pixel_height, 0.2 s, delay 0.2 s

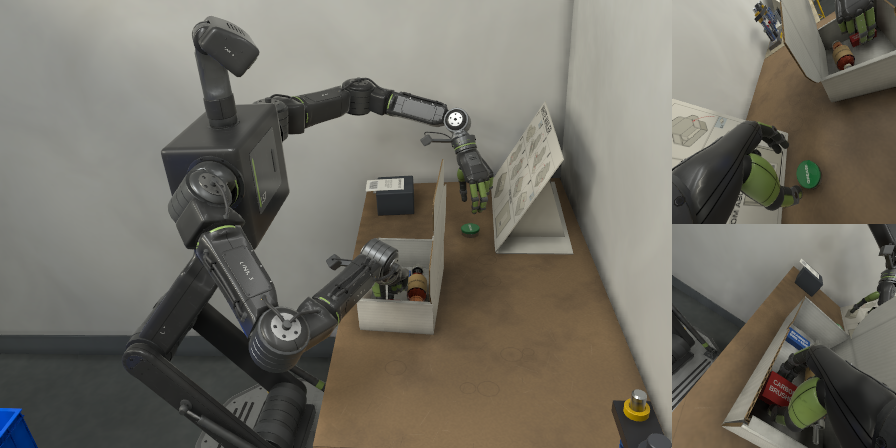R 23 859 1155, -1 100 0, 22 0 98, 35, tips 15 18 124, 24 68 125, 6 69 125, -10 42 56, -22 42 51. L 281 787 1481, 0 100 0, -29 0 96, 57, tips 15 -11 125, 23 -83 126, 6 -83 125, -10 -40 66, -21 -39 60. Base. Camera 884, -5 48 88, 99 11 0

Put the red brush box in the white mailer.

R385307017500500500485t500507499i499497499m500497499r500499501l500500500 L470202096500500500508t500507500i500494500m500494500l500500500 B500500500
